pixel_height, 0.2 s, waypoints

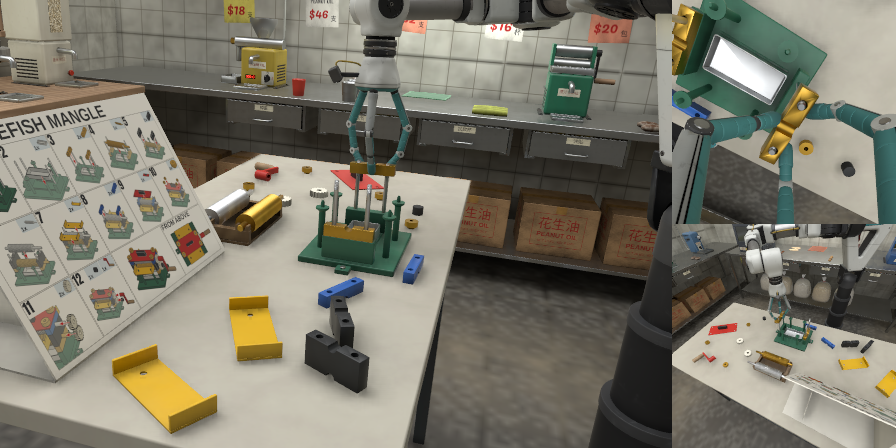R 87 274 1099, 2 100 -5, 27 4 96, 31, tips 0 -9 200, 23 16 200, -23 16 199. Base. Camera 413, 2 34 94, 100 -6 0

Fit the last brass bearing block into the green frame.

R371175122498500499485t500527489i497481497m503481497 B500500500
